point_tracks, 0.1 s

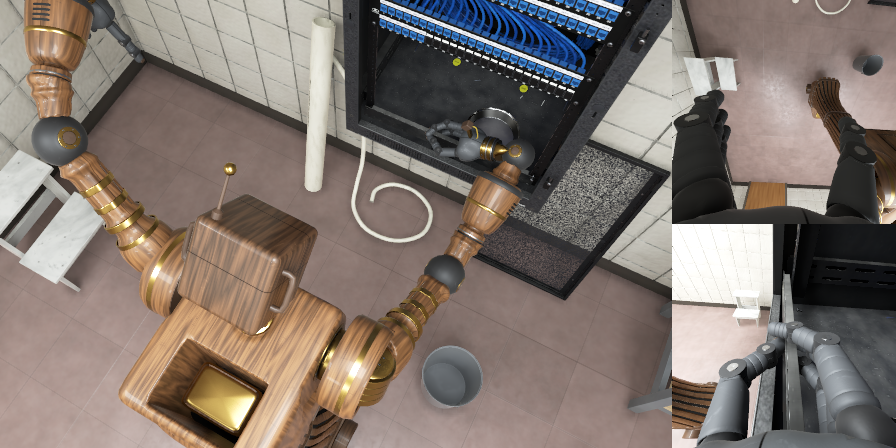R 254 -232 1551, -81 -27 51, 43 -88 21, 3, tips 0 -6 143, 23 -7 140, 0 15 147, -23 5 145. L -514 -411 1349, 3 40 92, 88 43 -22, 126, tips 0 76 145, 23 -74 147, 0 -74 147, -23 -74 147. Camera 2676, -3 -40 -92
0: (474.0, 144.3, 1.489)
1: (429.7, 138.7, 1.549)
2: (433.2, 131.2, 1.553)
3: (0.000, -0.006, 0.143)
4: (0.023, -0.007, 0.140)
5: (0.000, 0.015, 0.147)
6: (-0.023, 0.005, 0.145)
10: (88.9, 4.9, 1.239)
11: (136.3, 55.2, 1.333)
12: (85.6, 32.2, 1.364)
13: (0.000, 0.076, 0.145)
14: (0.023, -0.074, 0.147)
15: (0.000, -0.074, 0.147)
16: (-0.023, -0.074, 0.147)

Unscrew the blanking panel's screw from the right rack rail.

0: (473.4, 147.4, 1.490)
1: (428.5, 141.6, 1.544)
2: (431.2, 135.1, 1.549)
3: (0.000, 0.008, 0.136)
4: (0.023, -0.005, 0.141)
5: (0.000, -0.004, 0.138)
6: (-0.023, -0.011, 0.137)
10: (89.2, 4.9, 1.239)
11: (136.6, 55.1, 1.333)
12: (85.8, 32.1, 1.364)
